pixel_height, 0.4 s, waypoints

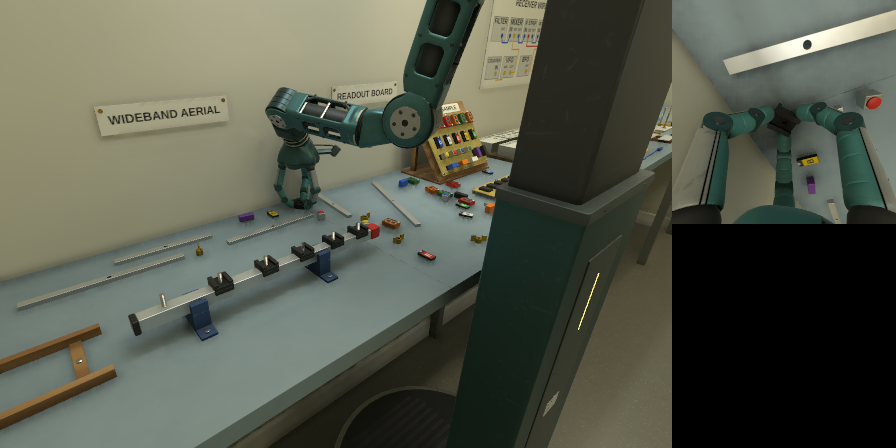R -88 351 856, 0 100 0, -22 0 -97, 29, tips 0 -22 152, 21 12 152, -20 11 152. Base. Camera 368, 0 44 90, 100 0 0

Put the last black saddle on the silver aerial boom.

R299195031500500500484t500508497i488492493m513492494 B500500500
